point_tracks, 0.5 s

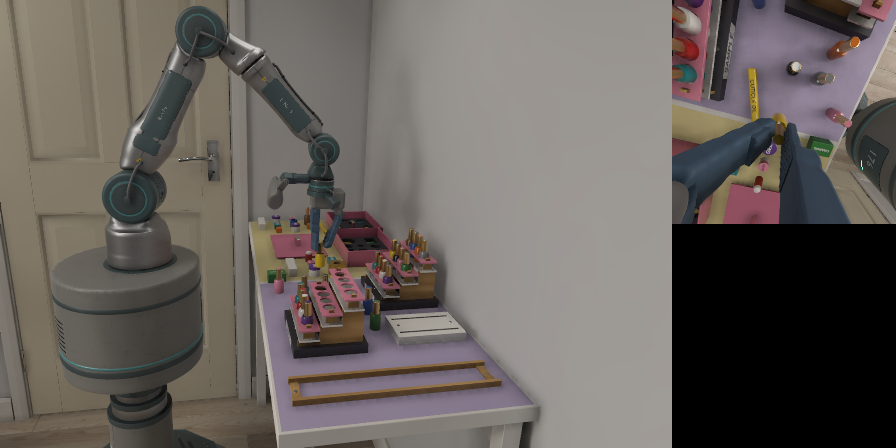R -47 55 1296, -7 96 27, -98 -1 -21, 12. Base. Camera 1305, 3 -96 -28
0: (319.5, 199.1, 1.264)
1: (323.0, 244.5, 1.299)
2: (310.5, 244.5, 1.293)
base: (0.000, 0.000, 0.000)

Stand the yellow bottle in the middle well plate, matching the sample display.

0: (320.6, 177.2, 1.157)
1: (321.7, 227.3, 1.191)
2: (313.1, 227.2, 1.186)
